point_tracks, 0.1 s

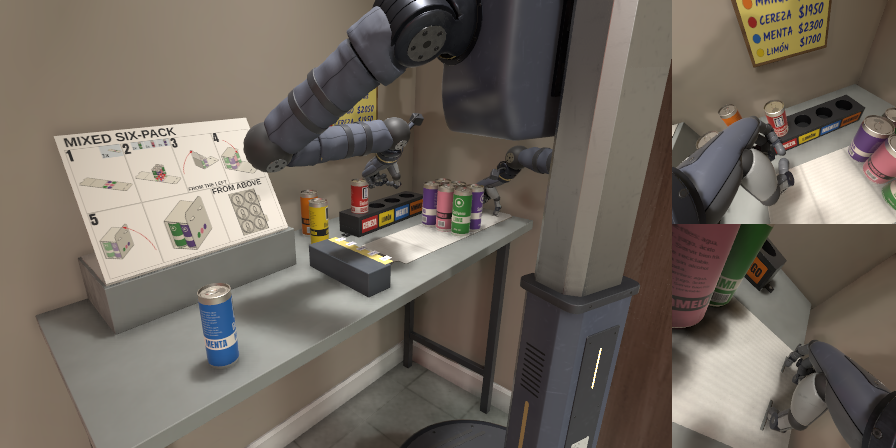R 505 -48 1411, 14 90 42, -64 -24 73, 45, tips 13 5 122, 15 88 123, 6 44 74, -10 40 66, -21 39 60. L 149 -99 1134, 38 73 57, 64 24 -73, 0, tips 17 -36 104, 19 -56 106, 6 -44 70, -10 -41 62, -21 -40 56. Base. Camera 1254, -3 -94 -33
0: (483.3, 175.8, 1.361)
1: (491.6, 211.1, 1.387)
2: (474.3, 207.0, 1.434)
3: (0.013, 0.005, 0.122)
4: (0.015, 0.088, 0.123)
5: (0.006, 0.044, 0.074)
6: (-0.010, 0.040, 0.066)
7: (-0.021, 0.039, 0.060)
10: (375.2, 151.0, 1.065)
11: (392.0, 187.7, 1.127)
12: (386.7, 186.5, 1.141)
13: (0.017, -0.036, 0.104)
14: (0.019, -0.056, 0.106)
15: (0.006, -0.044, 0.070)
16: (-0.010, -0.041, 0.062)
17: (-0.021, -0.040, 0.056)
base: (0.000, 0.000, 0.000)

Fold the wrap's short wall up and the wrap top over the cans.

0: (483.2, 175.9, 1.361)
1: (491.5, 211.2, 1.387)
2: (474.3, 207.1, 1.434)
3: (0.017, 0.005, 0.122)
4: (0.015, 0.089, 0.123)
10: (375.2, 151.1, 1.065)
11: (392.3, 187.9, 1.126)
12: (386.3, 186.5, 1.142)
13: (0.017, -0.032, 0.106)
14: (0.018, -0.062, 0.108)
15: (0.006, -0.044, 0.072)
16: (-0.010, -0.041, 0.066)
17: (-0.021, -0.039, 0.060)
